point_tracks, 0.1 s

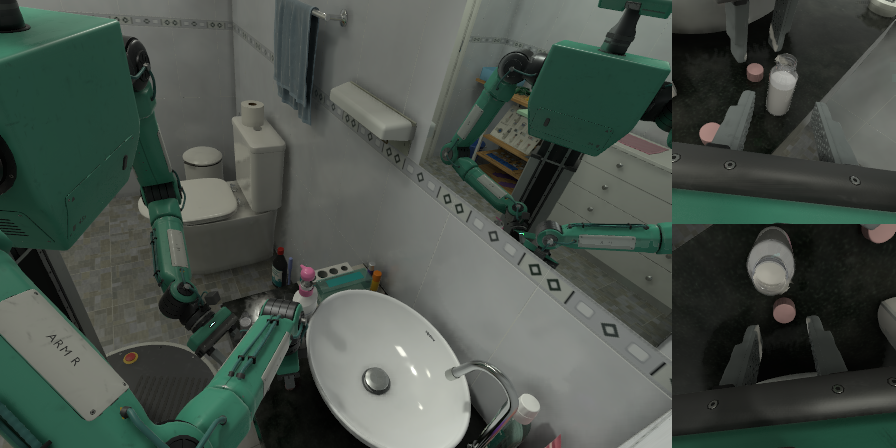R -110 351 842, -1 79 62, -18 -61 77, 42. L -218 317 839, 74 67 -4, -48 48 -73, 52. Base. Camera 852, 13 -79 -60
0: (284.3, 342.5, 0.768)
1: (289.4, 384.7, 0.818)
2: (287.3, 360.2, 0.866)
10: (204.7, 323.6, 0.844)
11: (231.4, 370.4, 0.813)
12: (252.0, 346.9, 0.866)
base: (0.000, 0.000, 0.000)

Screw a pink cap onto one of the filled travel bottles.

0: (284.1, 342.6, 0.769)
1: (289.2, 384.6, 0.819)
2: (287.2, 360.2, 0.867)
10: (205.5, 323.8, 0.845)
11: (232.2, 370.7, 0.813)
12: (252.7, 347.2, 0.866)
